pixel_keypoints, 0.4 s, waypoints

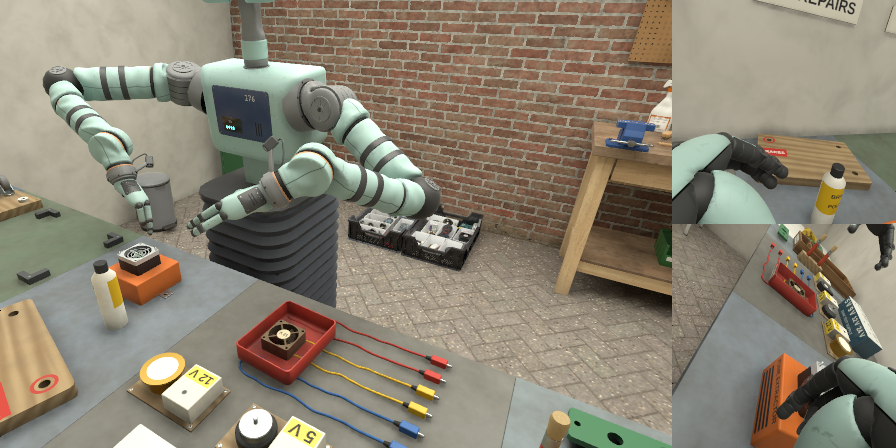R -453 6 968, 2 89 45, 63 34 -70, 28, tips 13 10 105, 13 66 105, 5 36 62. L -222 -11 725, -72 32 61, 49 -39 78, 73, tips 13 4 105, 18 -82 106, 4 -82 105. Base. Camera 544, 3 -89 -45

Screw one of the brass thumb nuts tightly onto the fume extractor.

R306454531311517524320525536t500503500i500499500m500500499 L416453500t500500500i500499500m500500500 B500500500
